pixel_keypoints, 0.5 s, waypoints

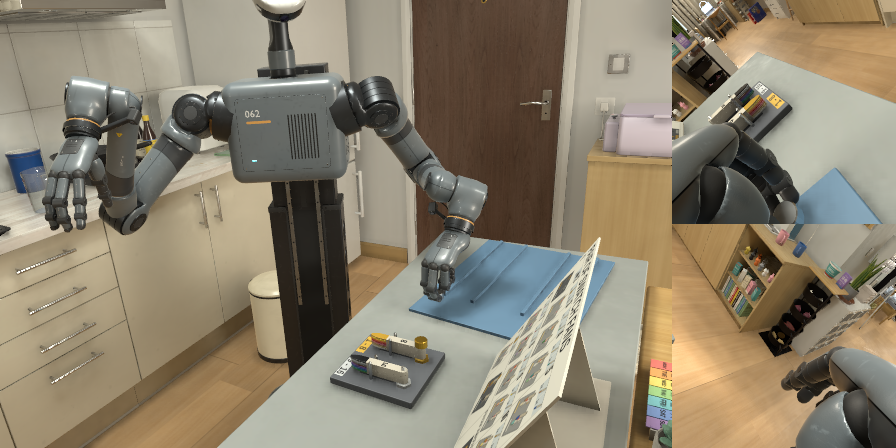R -448 -23 950, 8 94 34, -9 35 -93, 96, tips 17 -13 122, 29 106 123, 6 107 125, -18 107 121. L 224 148 1141, 8 94 34, 65 -30 69, 15, tips 17 -30 123, 25 -62 125, 6 -62 124, -13 -41 65. Base. Camera 596, -7 -94 -34

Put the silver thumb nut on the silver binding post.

R240384500t500500500 L585524404588603404584610410t502483495i499510497m500508497r500500494 B500500500
